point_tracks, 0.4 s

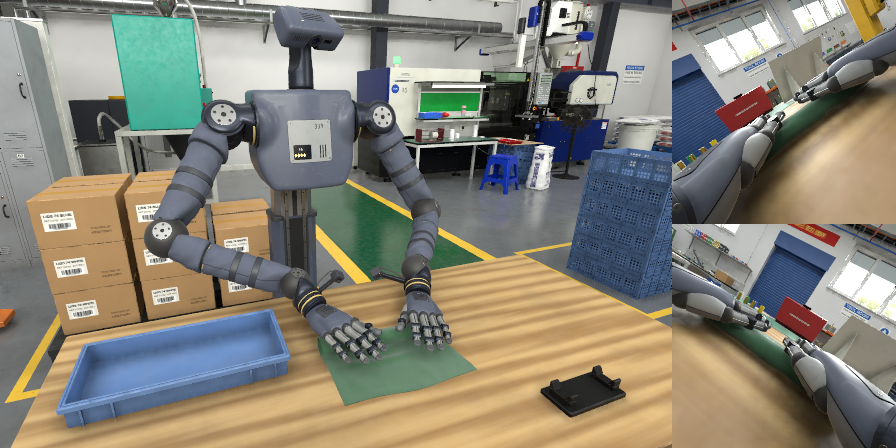R 44 282 775, 41 91 -8, 45 -27 -85, 31, tips 54 103 77, 27 144 97, 5 153 102, -18 145 97, -40 123 85. L 164 275 813, -13 96 -24, -1 24 97, 29, tips 57 -104 74, 27 -143 96, 4 -153 102, -17 -144 98, -40 -123 85. Base. Camera 1310, 0 -95 -33
0: (332.5, 306.0, 0.784)
1: (350.1, 359.5, 0.797)
2: (362.6, 360.4, 0.754)
3: (0.054, 0.103, 0.077)
4: (0.027, 0.144, 0.097)
5: (0.005, 0.153, 0.102)
6: (-0.018, 0.145, 0.097)
7: (-0.040, 0.123, 0.085)
10: (415.6, 294.4, 0.842)
11: (408.7, 349.4, 0.837)
12: (413.5, 351.4, 0.789)
13: (0.057, -0.104, 0.074)
14: (0.027, -0.143, 0.096)
15: (0.004, -0.153, 0.102)
16: (-0.017, -0.144, 0.098)
17: (-0.040, -0.123, 0.085)
base: (0.000, 0.000, 0.000)

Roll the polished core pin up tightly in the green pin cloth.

0: (322.9, 289.3, 0.844)
1: (339.3, 339.5, 0.856)
2: (350.1, 339.2, 0.814)
3: (0.056, 0.104, 0.075)
4: (0.026, 0.143, 0.097)
5: (0.005, 0.153, 0.103)
10: (415.8, 296.2, 0.843)
11: (409.3, 350.9, 0.840)
12: (414.2, 353.5, 0.791)
13: (0.052, -0.103, 0.079)
14: (0.027, -0.144, 0.096)
16: (-0.017, -0.145, 0.098)
